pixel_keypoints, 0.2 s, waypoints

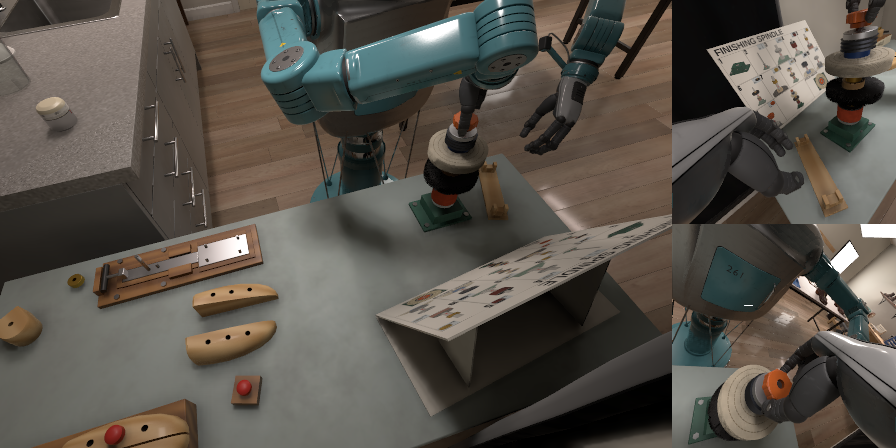R 231 -187 623, 6 59 81, 38 -76 53, 27, tips 15 17 125, 15 76 125, 6 43 74. L 428 -187 778, -41 55 73, 0 -80 60, 33, tips 15 -23 124, 23 -71 125, 7 -71 125. Base. Camera 661, -5 -60 -80

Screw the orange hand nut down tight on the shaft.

R647241500629353500628331498t500505500i500495500m500500499 L740307500686361503695386497t501499500i500500500m500499500 B500500500
